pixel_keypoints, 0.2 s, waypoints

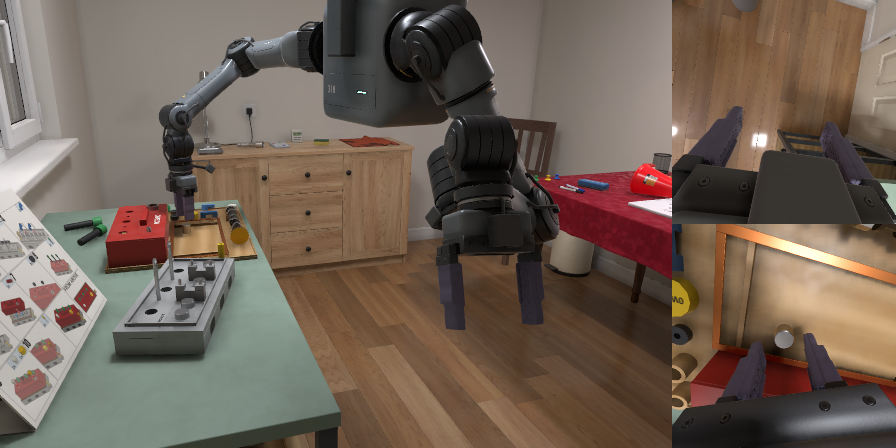R -455 -30 1537, -1 95 31, 66 23 -71, 46. L 185 108 595, 5 99 -15, -95 0 -30, 94. Base. Camera 511, 1 -95 -31

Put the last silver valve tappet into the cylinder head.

R346434503345487503355495503 L647486500
